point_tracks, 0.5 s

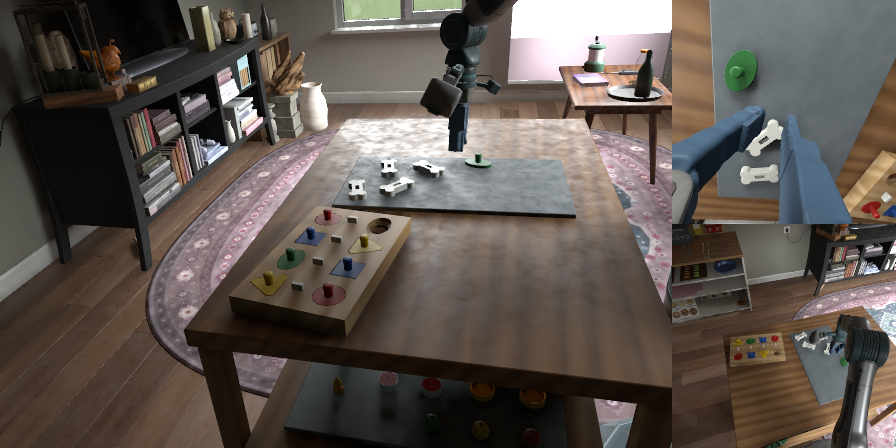R 275 -179 1221, 3 91 42, -36 40 -84, 25. Base. Camera 529, -8 -88 -47
0: (458.8, 91.4, 1.171)
1: (457.1, 141.8, 1.240)
2: (453.7, 147.3, 1.202)
base: (0.000, 0.000, 0.000)

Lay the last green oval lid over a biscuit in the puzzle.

0: (481.2, 89.9, 1.216)
1: (479.1, 138.6, 1.286)
2: (476.5, 143.8, 1.248)
